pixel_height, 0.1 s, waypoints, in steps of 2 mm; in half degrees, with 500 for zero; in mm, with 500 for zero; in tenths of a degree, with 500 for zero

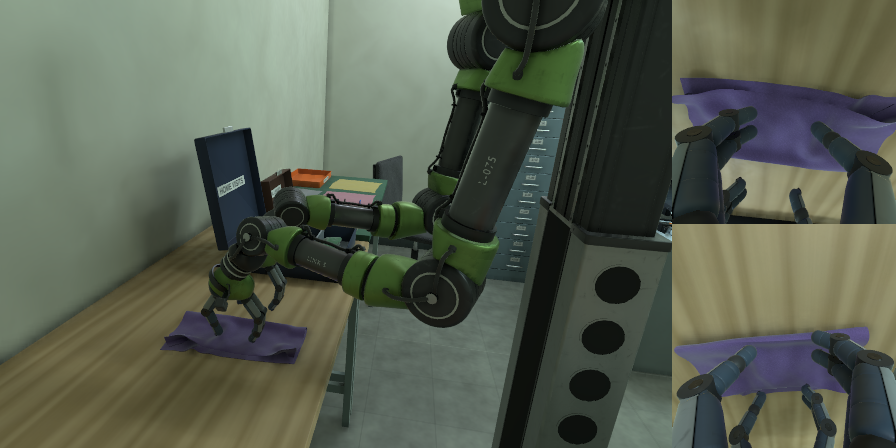R -161 475 865, -2 100 -6, 99 1 -15, 60, tips 0 -39 146, 12 38 146, -12 38 146. L -186 493 764, 3 100 9, -99 2 12, 58, tips 0 39 145, 12 -37 146, -12 -37 147. Base. Camera 1356, 1 31 95, 100 -5 0

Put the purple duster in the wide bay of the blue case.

R253305436495497498500t500501500i500500500m500500500 L235331430501500499501t500501500i500500500m500499500 B500501500
